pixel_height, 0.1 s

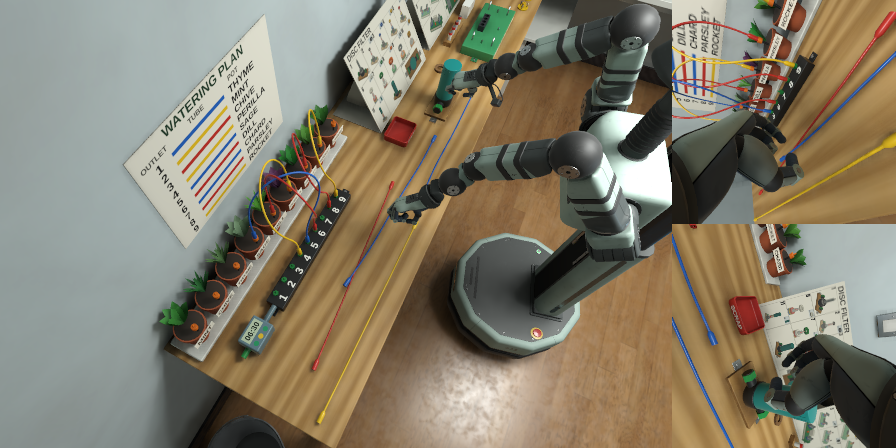R 382 980 1003, 9 94 32, -97 0 25, 10, tips 15 23 90, 14 56 92, 5 37 62, -9 34 55. L 176 1040 574, -9 94 -32, 97 1 -25, 10, tips 15 -23 90, 14 -56 92, 6 -36 62, -8 -33 55. Base. Camera 1151, -1 88 48, 100 1 0

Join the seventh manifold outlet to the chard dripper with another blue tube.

R458094171500500500501t501499500i500500500m500500500r500500500 L401222112500500500501t500500500i500500500m500500500r500500500 B449485464
